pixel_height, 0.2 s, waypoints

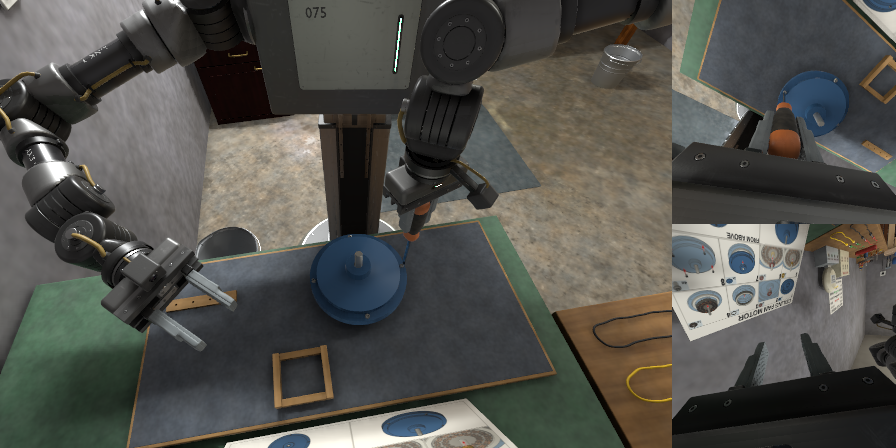R -169 397 143, 86 6 -51, 51 0 86, 46. L 114 451 329, 0 100 0, -88 0 -47, 29. Base. Camera 672, -3 81 58, 100 4 0

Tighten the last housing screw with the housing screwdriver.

R210320274 L413218221500438499471 B500500500
